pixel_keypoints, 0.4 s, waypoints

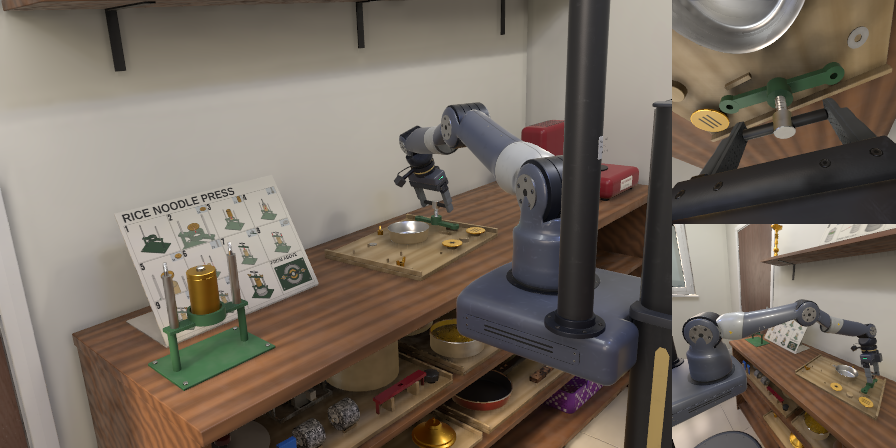R 300 -57 1862, 36 79 50, -64 -18 75, 90. Base. Camera 597, -7 -95 -29

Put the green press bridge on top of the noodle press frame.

R573370444599426454569421445 B500500500
